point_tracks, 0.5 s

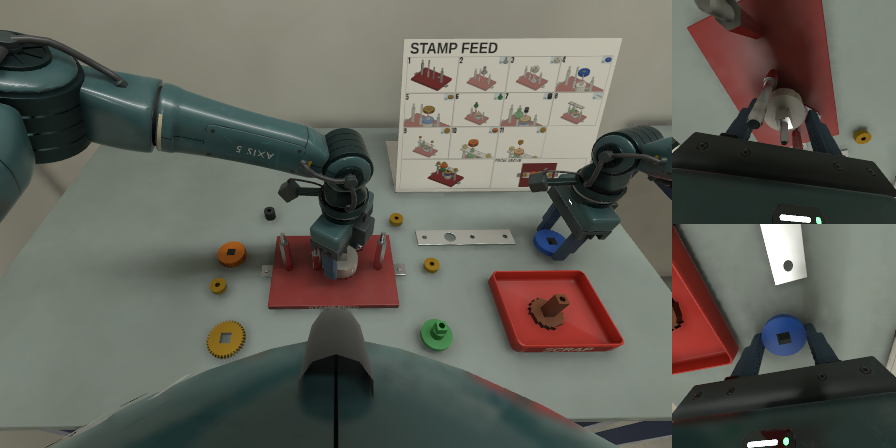R 411 31 615, 1 65 76, -1 -76 65, 56. L 11 56 558, 0 64 76, 52 -65 55, 64. Base. Head 0 50. Camera 511, 0 -64 -77
0: (588.7, 194.3, 0.524)
1: (560.6, 256.1, 0.590)
2: (542.8, 224.2, 0.640)
10: (342.5, 208.3, 0.467)
11: (353.2, 239.0, 0.581)
12: (328.4, 273.4, 0.535)
base: (0.000, 0.000, 0.000)
head: (0.000, 0.871)

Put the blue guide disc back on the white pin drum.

0: (550.5, 164.7, 0.460)
1: (522.7, 235.5, 0.529)
2: (508.2, 205.9, 0.572)
10: (312.6, 163.1, 0.372)
11: (337.7, 212.1, 0.484)
12: (295.0, 246.7, 0.443)
